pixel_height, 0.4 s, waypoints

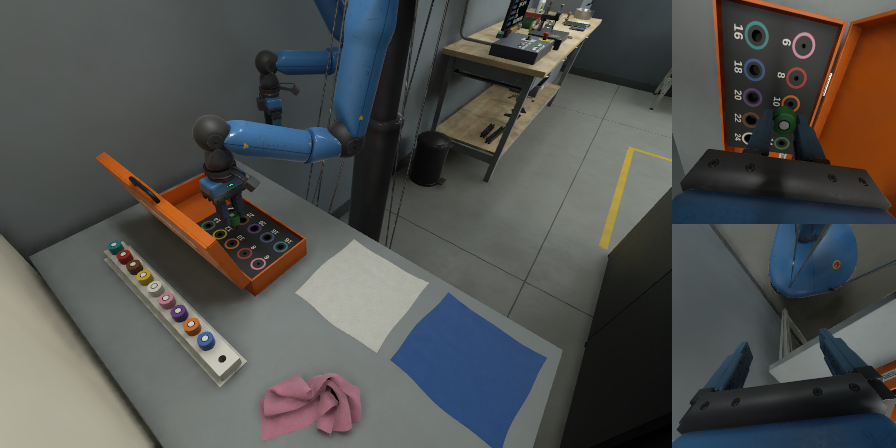R -206 569 1099, 0 100 0, 43 0 -90, 94. L -240 556 606, 0 100 -1, -64 0 -77, 31. Base. Camera 701, 3 69 73, 100 -4 0

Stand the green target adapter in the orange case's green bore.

R273127132 L204205125500500501469 B500500500
